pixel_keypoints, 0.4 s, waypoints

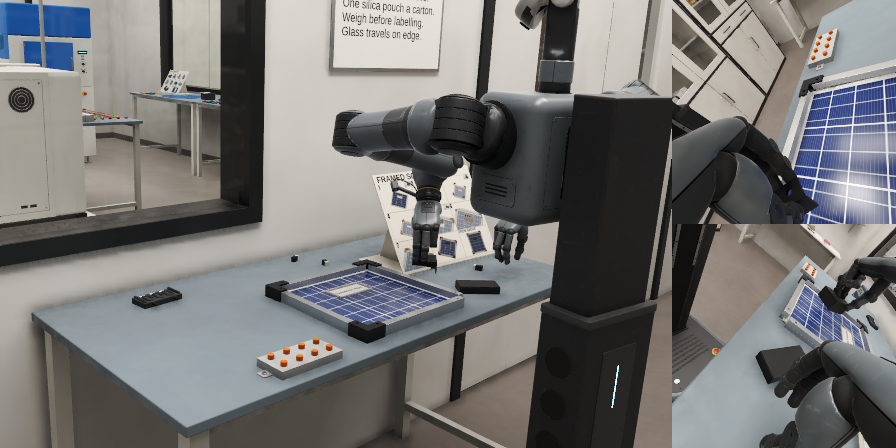R 486 90 1970, -4 97 24, -77 13 -62, 39, tips 17 19 124, 26 75 125, 6 74 125, -13 40 66. L 210 76 1784, -4 97 24, 8 -24 97, 18, tips 16 -27 124, 25 -61 125, 6 -62 124, -14 -43 56. Base. Camera 620, 4 -97 -24

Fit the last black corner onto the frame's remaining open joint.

R677484500680544501665549499t500500500i500500500m500500500r500500500 L617487503614554499611558509t502484495i499509497m500507497r500500500 B500500500
